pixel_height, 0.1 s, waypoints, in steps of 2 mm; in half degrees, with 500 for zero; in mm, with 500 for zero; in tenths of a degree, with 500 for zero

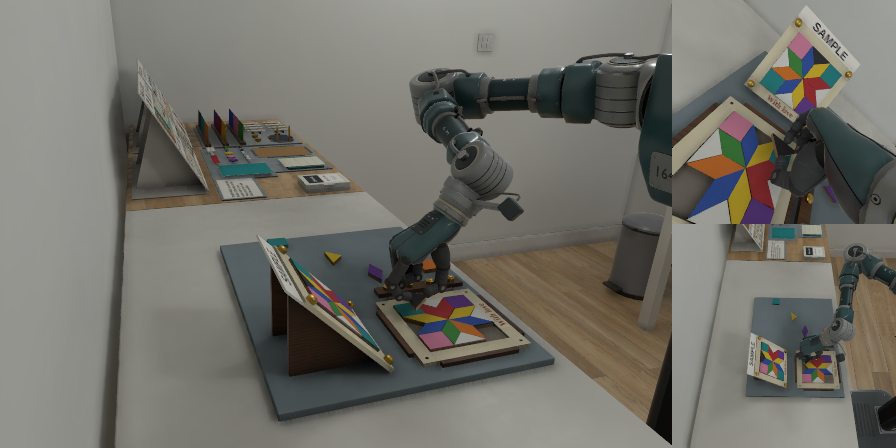R 134 422 758, 0 100 -1, -93 -1 -36, 11, tips 18 29 106, 18 64 108, 7 44 64, -10 42 58, -21 41 52. Base. Camera 1287, 1 37 93, 100 -2 0

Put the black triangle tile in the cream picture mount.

R415318426500497500489t500500499i501496498m500500500r500500500l501500501 B500500500
